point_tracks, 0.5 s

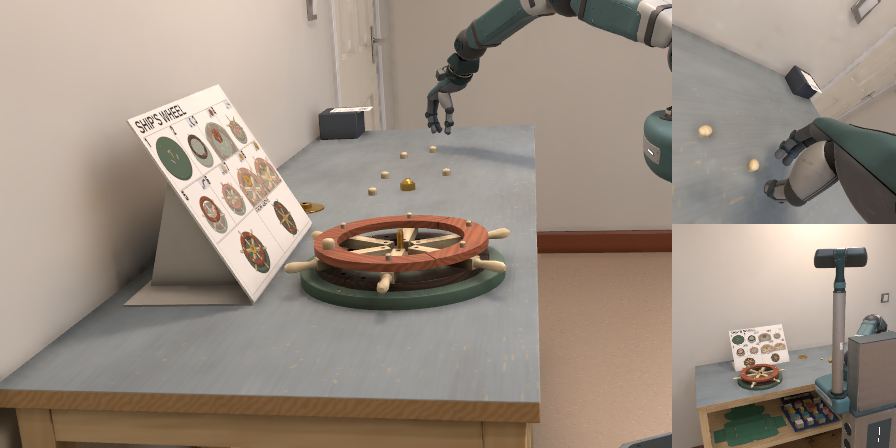R 264 -239 2263, 7 97 25, -47 -18 86, 32, tips 15 24 124, 24 70 126, 7 71 125. Base. Camera 417, -7 -97 -25
0: (438.8, 78.8, 2.233)
1: (446.9, 128.2, 2.241)
2: (435.1, 126.2, 2.285)
3: (0.015, 0.024, 0.124)
4: (0.024, 0.070, 0.126)
5: (0.007, 0.071, 0.125)
base: (0.000, 0.000, 0.000)

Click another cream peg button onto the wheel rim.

0: (438.0, 79.2, 2.237)
1: (445.9, 128.6, 2.244)
2: (434.2, 126.6, 2.289)
